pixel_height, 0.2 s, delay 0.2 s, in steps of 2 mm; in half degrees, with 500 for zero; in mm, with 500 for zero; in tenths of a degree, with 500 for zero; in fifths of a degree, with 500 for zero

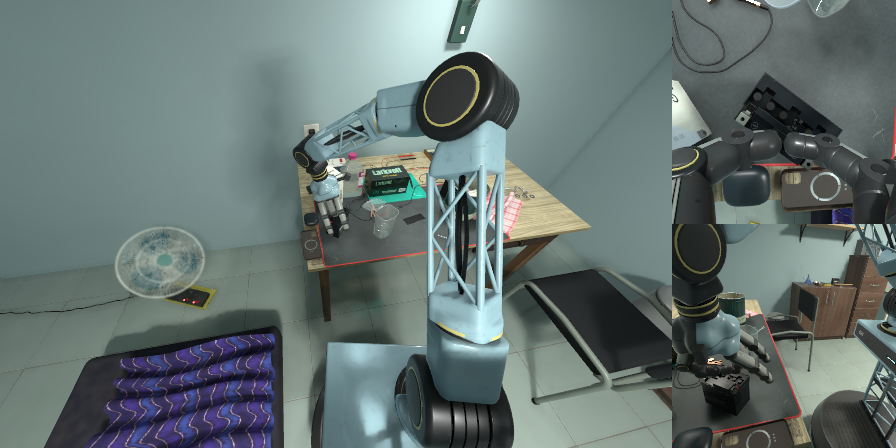R -3 641 650, 29 96 1, 12 -3 -99, 2, tips 0 -15 158, 30 110 168, 0 10 160, -30 110 168. Base. Head 2 48. Camera 1498, 0 74 67, 100 0 0

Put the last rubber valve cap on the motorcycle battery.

R333209429507492447498t500503499i500497502m500497499r500496502 B500500500 E500500
